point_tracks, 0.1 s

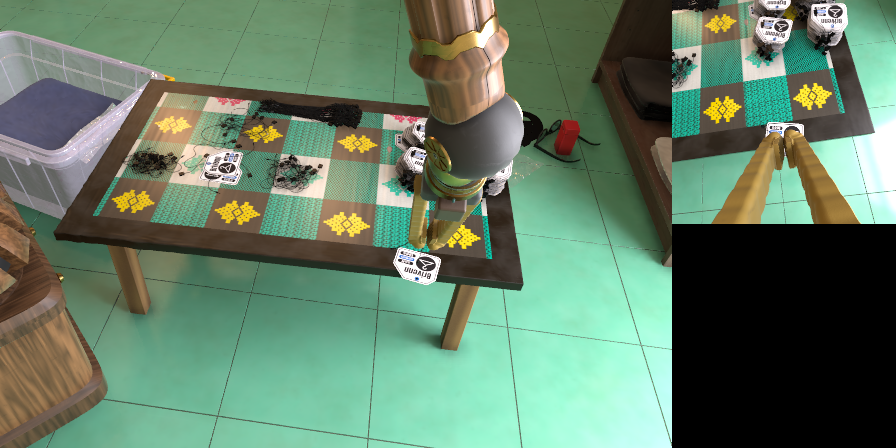R 139 14 877, 1 33 94, 99 12 -5, 1. Camera 737, 4 -70 -71
0: (439.6, 203.5, 0.764)
1: (419.9, 231.4, 0.878)
2: (433.6, 233.0, 0.877)

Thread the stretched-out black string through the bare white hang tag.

0: (439.4, 203.4, 0.764)
1: (418.5, 231.2, 0.878)
2: (434.8, 233.1, 0.877)
